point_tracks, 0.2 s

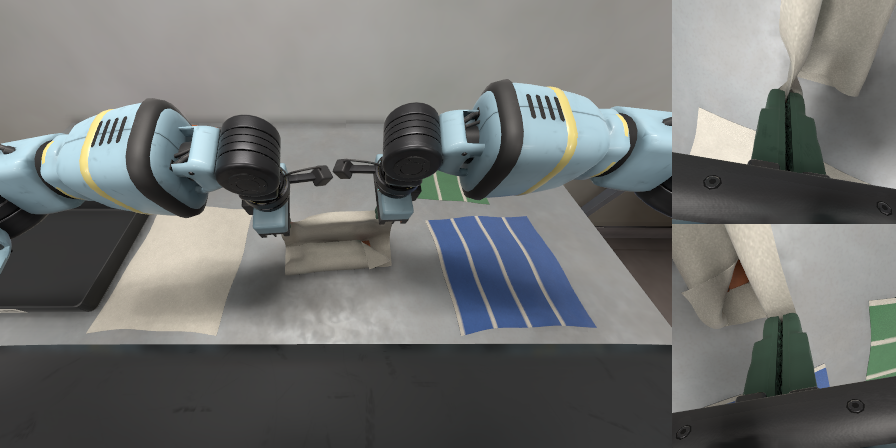R 93 -25 486, 0 36 93, -4 -93 36, 1. L -103 -5 470, -1 35 94, 7 93 -35, 2. Base. Head 0 55. Camera 1312, 0 -57 -82
0: (393.5, 180.5, 0.374)
1: (380.6, 215.9, 0.482)
2: (379.4, 206.5, 0.490)
10: (268.5, 192.5, 0.358)
11: (283.7, 225.8, 0.466)
12: (283.8, 215.7, 0.474)
base: (0.000, 0.000, 0.000)
head: (-0.001, 0.960)

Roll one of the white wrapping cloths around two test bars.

0: (395.9, 195.1, 0.363)
1: (382.3, 224.8, 0.474)
2: (381.3, 215.5, 0.480)
10: (266.3, 208.2, 0.346)
11: (282.7, 235.1, 0.458)
12: (282.7, 225.3, 0.464)
head: (0.000, 0.959)
